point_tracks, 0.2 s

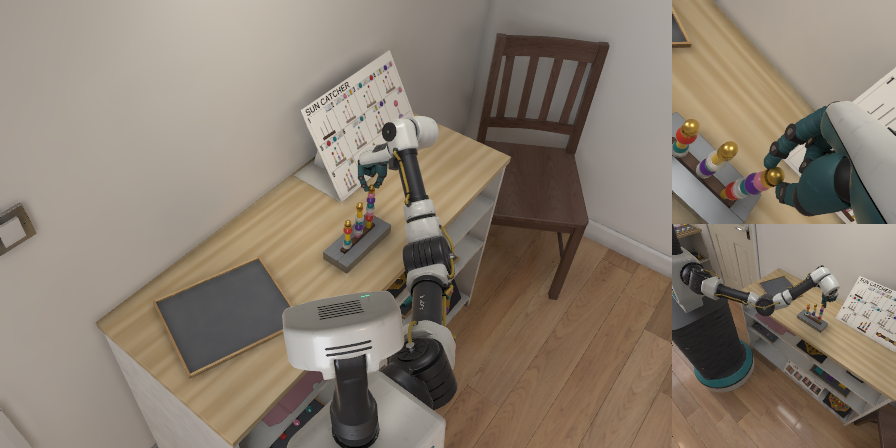R 93 -101 1588, -1 70 72, -90 -31 30, 0, tips 4 37 124, 27 55 125, 7 45 71, -10 40 64, -21 40 56. Base. Camera 2063, 0 -70 -72
0: (372.9, 148.0, 1.502)
1: (374.1, 185.3, 1.585)
2: (367.0, 183.1, 1.591)
3: (0.004, 0.037, 0.124)
4: (0.027, 0.055, 0.125)
5: (0.007, 0.045, 0.071)
6: (-0.010, 0.040, 0.064)
7: (-0.021, 0.040, 0.056)
base: (0.000, 0.000, 0.000)

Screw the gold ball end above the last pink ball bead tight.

0: (372.9, 148.0, 1.502)
1: (374.1, 185.3, 1.585)
2: (367.1, 183.1, 1.591)
3: (0.012, 0.043, 0.124)
4: (0.023, 0.047, 0.123)
5: (0.007, 0.045, 0.070)
